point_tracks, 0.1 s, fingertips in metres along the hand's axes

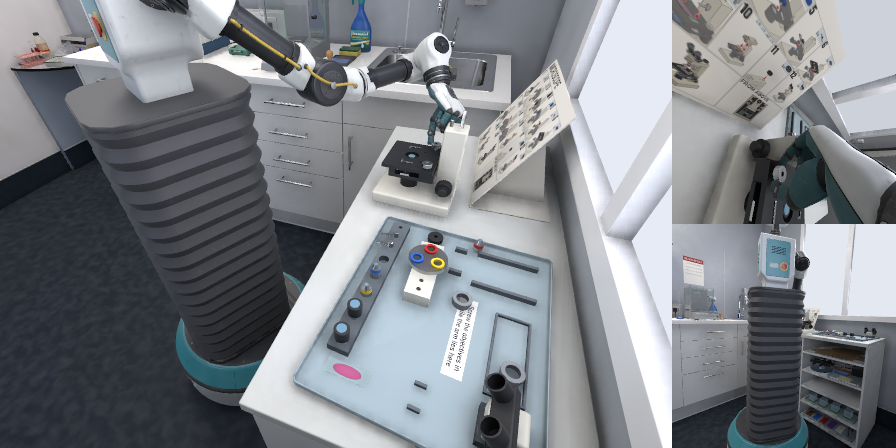R 264 -210 892, -30 88 38, 67 47 -57, 13, tips 14 26 124, 15 65 125, 7 45 63, -10 43 56, -22 42 51. Base. Camera 1382, -3 -76 -65
0: (457.7, 94.1, 0.846)
1: (432.2, 139.4, 0.901)
2: (443.1, 143.8, 0.882)
3 thumb: (0.014, 0.026, 0.124)
4 index: (0.015, 0.065, 0.125)
5 middle: (0.007, 0.045, 0.063)
6 ring: (-0.010, 0.043, 0.056)
7 little: (-0.022, 0.042, 0.051)
base: (0.000, 0.000, 0.000)

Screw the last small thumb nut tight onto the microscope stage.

0: (448.6, 92.6, 0.856)
1: (430.2, 140.6, 0.898)
2: (443.9, 142.9, 0.886)
3 thumb: (0.014, 0.025, 0.124)
4 index: (0.015, 0.066, 0.125)
5 middle: (0.007, 0.044, 0.065)
6 ring: (-0.010, 0.042, 0.058)
7 little: (-0.021, 0.042, 0.051)
